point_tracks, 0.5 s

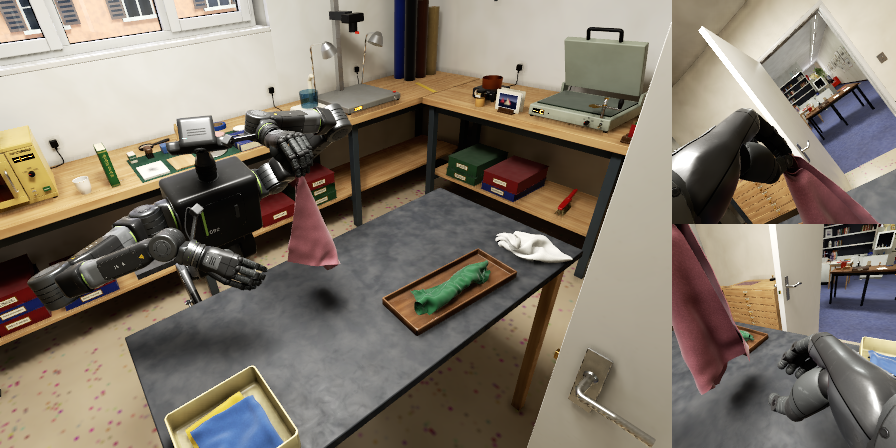R -204 115 1027, 63 31 71, 69 18 -70, 36, tips 15 21 124, 21 72 125, 4 72 126, -13 73 122, -27 75 109. L -94 -121 960, 47 87 -11, -36 31 88, 0, tips 13 -43 123, 17 -55 125, 3 -53 124, -12 -50 121, -28 -51 109. Base. Camera 823, -8 -84 -54
0: (216.1, 255.8, 0.942)
1: (249.6, 264.9, 1.047)
2: (261.7, 270.5, 1.007)
3: (0.015, 0.021, 0.124)
4: (0.021, 0.072, 0.125)
5: (0.004, 0.072, 0.126)
6: (-0.013, 0.073, 0.122)
7: (-0.027, 0.075, 0.109)
10: (273.0, 130.1, 0.973)
11: (294.7, 174.3, 0.968)
12: (297.0, 170.8, 0.951)
13: (0.013, -0.043, 0.123)
14: (0.017, -0.055, 0.125)
15: (0.003, -0.053, 0.124)
16: (-0.012, -0.050, 0.121)
17: (-0.028, -0.051, 0.109)
base: (0.000, 0.000, 0.000)

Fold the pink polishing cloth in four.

5: (0.004, 0.073, 0.126)
6: (-0.013, 0.073, 0.121)
13: (0.019, -0.072, 0.107)
14: (0.020, -0.036, 0.117)
15: (0.004, -0.046, 0.121)
